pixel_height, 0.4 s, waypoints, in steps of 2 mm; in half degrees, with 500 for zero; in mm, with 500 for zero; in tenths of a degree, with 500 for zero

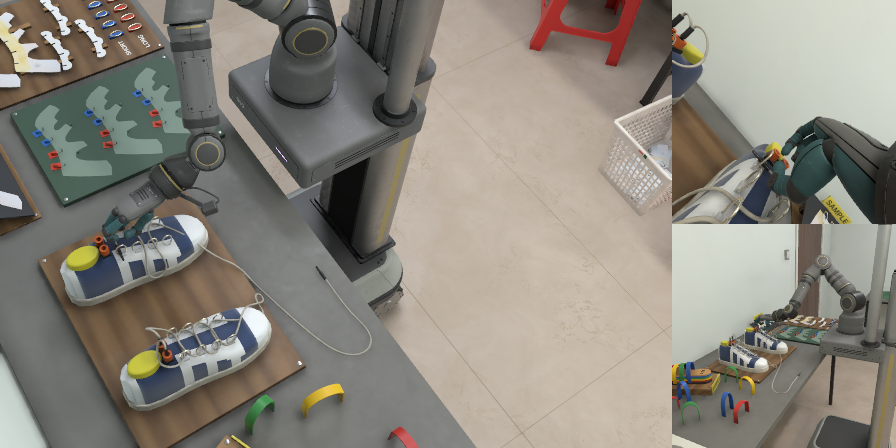R -267 1167 717, -42 87 -26, -68 -50 -55, 4, tips 15 27 90, 15 51 91, 5 36 62. Base. Camera 2103, 8 83 55, 100 -9 0

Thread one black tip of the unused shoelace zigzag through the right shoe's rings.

R124244470549533517501t500500500i500500500m500501500 B500500500
